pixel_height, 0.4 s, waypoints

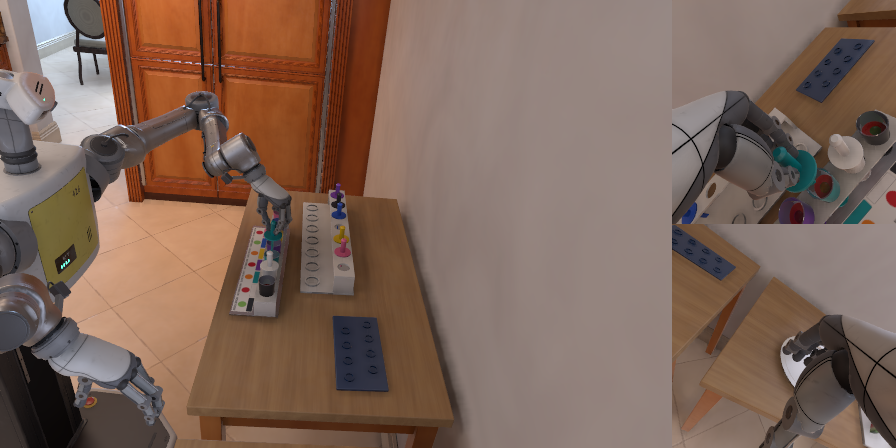R -291 682 515, 0 100 0, 100 0 -6, 104, tips 9 -10 133, 25 112 135, 7 113 135, -11 113 131. L -109 719 1142, 1 100 0, -96 0 29, 7, tips 17 -39 134, 26 -63 136, 6 -60 134, -11 -47 60. Base. Camera 908, 5 52 85, 100 -10 0

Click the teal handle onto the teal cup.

R118400226 L272226189500500501493t500491498i498509497m500502499r500501500 B500500500
